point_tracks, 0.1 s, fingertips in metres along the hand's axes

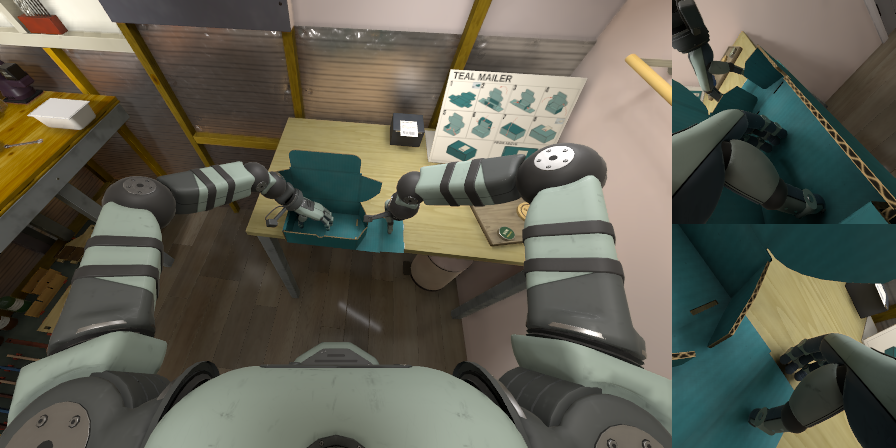R 168 -4 766, 7 65 75, 8 -76 65, 56, tips 13 6 104, 17 77 105, 4 73 105, -11 74 102. L -67 8 763, 1 52 85, -100 -5 4, 71, tips 13 3 104, 17 -80 105, 4 -81 105, -10 -81 102. Base. Head 0 58. Camera 1524, 0 -53 -85
0: (391.9, 193.4, 0.676)
1: (388.8, 230.9, 0.742)
2: (387.2, 212.9, 0.791)
3 thumb: (0.013, 0.006, 0.104)
4 index: (0.017, 0.077, 0.105)
5 middle: (0.004, 0.073, 0.105)
6 ring: (-0.011, 0.074, 0.102)
10: (310.1, 202.8, 0.661)
11: (299.6, 224.8, 0.765)
12: (328.2, 226.2, 0.761)
13 thumb: (0.013, 0.003, 0.104)
14 index: (0.017, -0.080, 0.105)
15 middle: (0.004, -0.081, 0.105)
16 ring: (-0.010, -0.081, 0.102)
base: (0.000, 0.000, 0.000)
head: (0.001, 1.011)

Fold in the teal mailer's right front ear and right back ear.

0: (391.6, 196.2, 0.671)
1: (388.7, 233.9, 0.736)
2: (386.9, 216.3, 0.785)
4 index: (0.018, 0.073, 0.105)
5 middle: (0.004, 0.072, 0.105)
10: (309.9, 206.0, 0.675)
11: (299.2, 227.5, 0.777)
12: (326.5, 229.0, 0.775)
13 thumb: (0.012, 0.000, 0.105)
14 index: (0.018, -0.081, 0.105)
15 middle: (0.002, -0.080, 0.107)
